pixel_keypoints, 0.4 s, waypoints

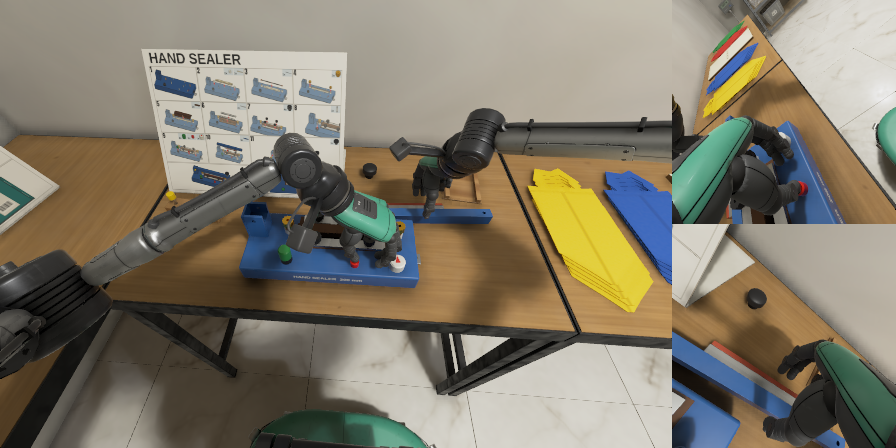R 185 -49 602, 1 72 69, 3 -69 72, 55, tips 15 12 124, 24 82 125, 7 82 125, -10 40 66, -22 40 59. L 55 57 492, 0 61 79, -100 -6 5, 26, tips 15 -26 124, 24 -67 125, 6 -67 125, -10 -41 66, -22 -39 59. Base. Head 4 43. Camera 495, -1 -62 -79

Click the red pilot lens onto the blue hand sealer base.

R599387503589483499582446506t500500500i500500500m500500500r500500500l500500500 L537482505519547503542549503t499499501i500498500m500498500r500500500l500500500 B500500500
